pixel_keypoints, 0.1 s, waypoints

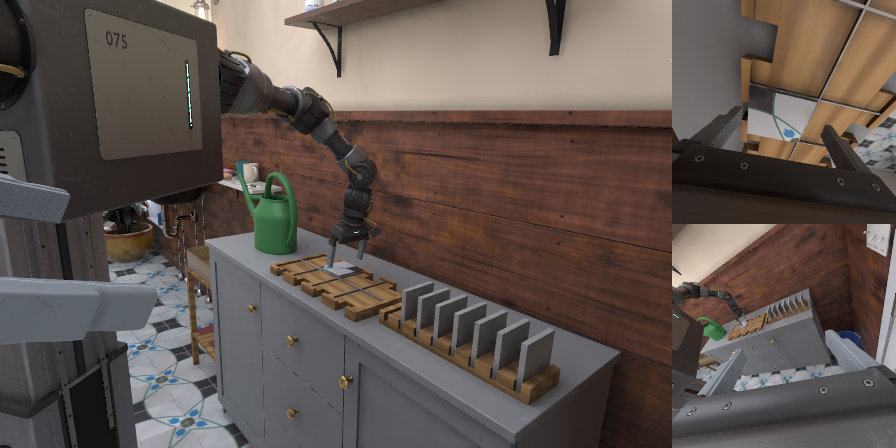R -140 12 231, 56 16 81, 70 42 -57, 110. L 30 110 1349, -16 89 42, -79 13 -60, 110. Base. Camera 505, 2 -97 -24

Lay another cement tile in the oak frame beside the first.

R056467501 L519493470503557448536545452
